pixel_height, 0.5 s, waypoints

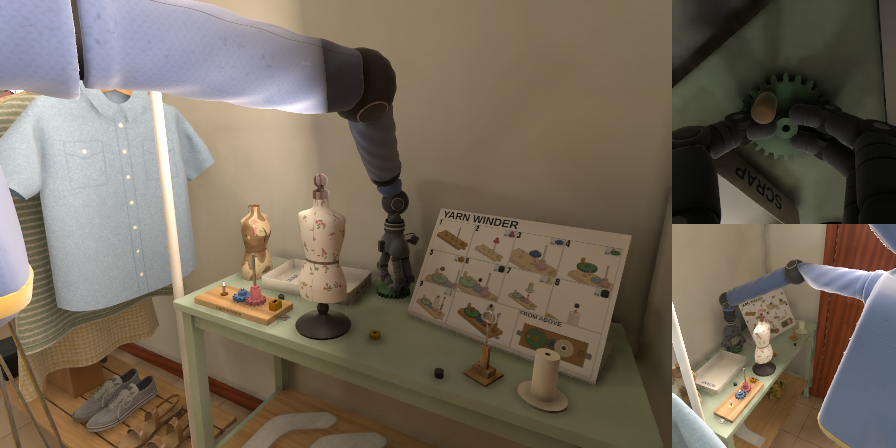R 167 455 1048, 0 100 0, 38 0 -93, 12, tips 0 -19 158, 15 14 159, -15 17 160. Base. Camera 469, 0 24 97, 100 1 0

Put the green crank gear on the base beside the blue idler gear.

R377267084501503503488t500508496i500494497m500493497
